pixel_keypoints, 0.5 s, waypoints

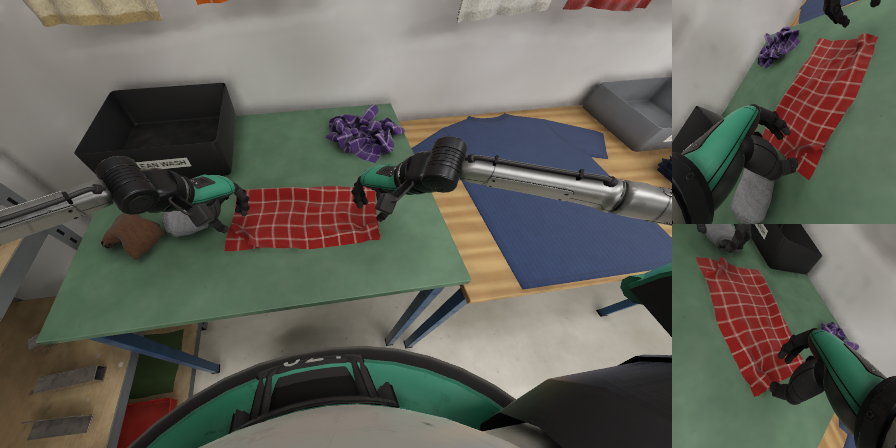R 78 -34 594, -1 56 83, -66 -62 42, 38, tips 15 20 125, 24 74 125, 7 74 125, -10 40 66, -21 39 59. L -223 -12 577, -1 57 82, -47 72 -50, 38, tips 15 -20 125, 24 -73 126, 7 -74 126, -10 -40 66, -21 -39 60. Base. Head -9 54. Camera 1423, 0 -56 -83

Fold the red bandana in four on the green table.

R528390556534458553515444540t500502500i500498500m499498500r500500499l500500501 L392429506401498511420477499t500497500i500502500m500502500r500500500l500500500 B499500500
